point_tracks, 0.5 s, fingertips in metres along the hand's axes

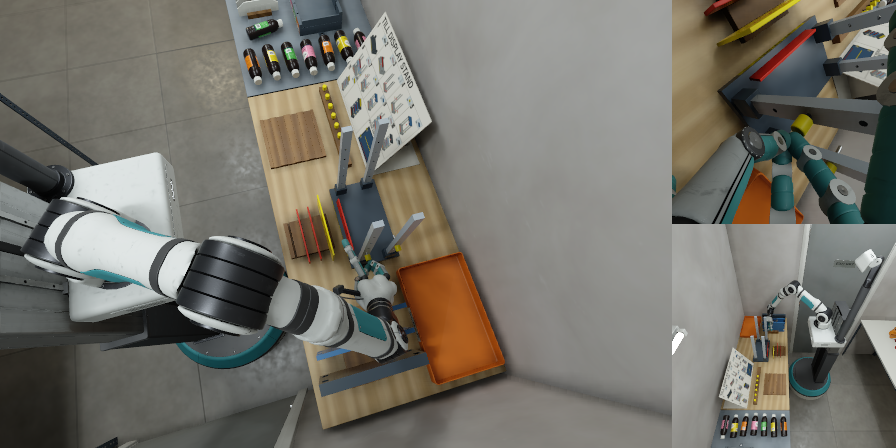R 94 120 890, -5 -49 87, 94 -32 -13, 0, tips 0 -3 145, 109 -35 133, 6 5 149, -6 4 150, -108 -35 133. Base. Camera 1026, 3 -31 -95
0: (376.0, 296.8, 0.786)
1: (365.7, 267.7, 0.891)
2: (372.6, 265.5, 0.889)
3 thumb: (0.000, -0.003, 0.145)
4 index: (0.109, -0.035, 0.133)
5 middle: (0.006, 0.005, 0.149)
6 ring: (-0.006, 0.004, 0.150)
7 little: (-0.108, -0.035, 0.133)
base: (0.000, 0.000, 0.000)

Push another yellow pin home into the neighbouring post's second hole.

0: (372.9, 287.2, 0.793)
1: (363.0, 259.5, 0.899)
2: (369.9, 257.3, 0.896)
4 index: (0.102, -0.033, 0.139)
5 middle: (0.001, 0.003, 0.147)
6 ring: (-0.001, 0.001, 0.147)
7 little: (-0.103, -0.034, 0.136)
base: (0.000, 0.000, -0.001)
